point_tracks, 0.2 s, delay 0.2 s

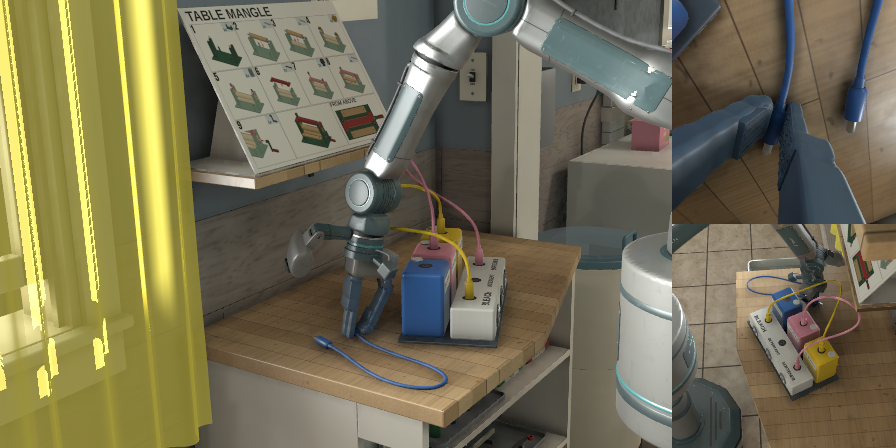R 28 188 1592, -15 97 18, -93 -8 -35, 12. Base. Camera 596, -4 -97 -25
0: (361.0, 263.5, 1.571)
1: (359.1, 329.3, 1.598)
2: (342.2, 328.6, 1.587)
base: (0.000, 0.000, 0.000)

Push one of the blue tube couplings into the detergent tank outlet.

0: (354.3, 250.3, 1.529)
1: (355.9, 318.6, 1.551)
2: (345.4, 319.3, 1.542)
